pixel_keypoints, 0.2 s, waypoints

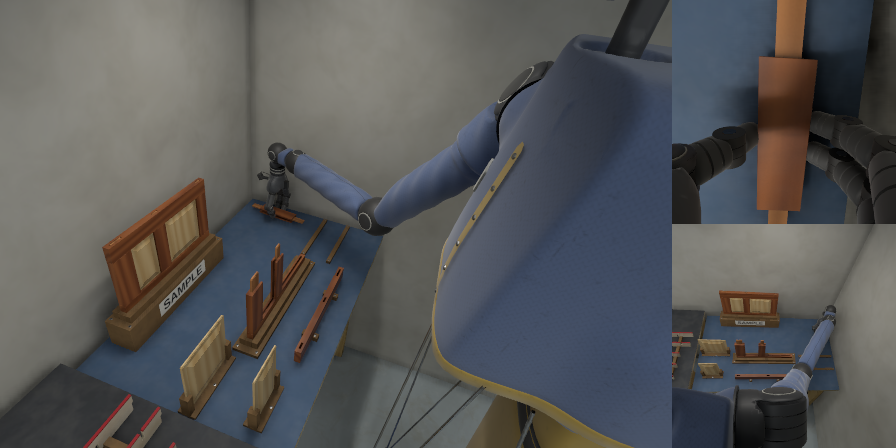R -247 -57 1667, -10 81 58, 39 -51 77, 39, tips 0 -32 176, 15 29 178, -15 30 178. Base. Camera 972, 11 -81 -58

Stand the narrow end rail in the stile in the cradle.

R442435480437475490444466482t500522493i500482495m500482495 B500500500
